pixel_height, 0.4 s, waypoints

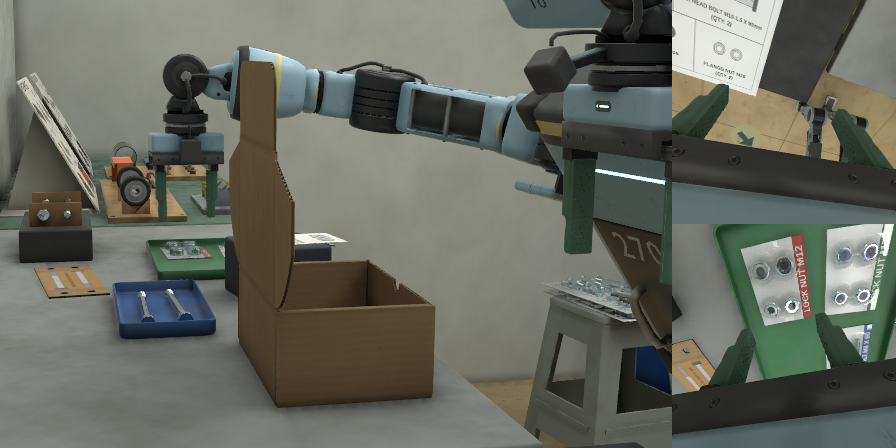R -231 241 1676, 1 100 -1, 95 0 31, 65. L 214 140 784, 0 100 0, -35 0 94, 110. Base. Camera 320, 0 15 99, 100 -1 0

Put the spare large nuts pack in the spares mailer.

R186245021501502500500 L623251180 B500500500
